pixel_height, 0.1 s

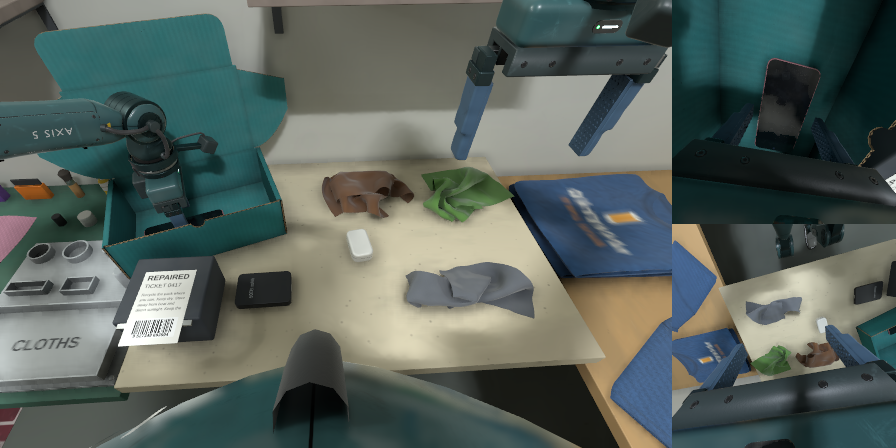R 180 180 268, 0 100 0, -100 0 -5, 110. L -288 453 423, -1 100 0, 38 0 -92, 82. Base. Head -3 48. Camera 496, 0 74 67, 100 0 0

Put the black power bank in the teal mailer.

R523141316 L176202083
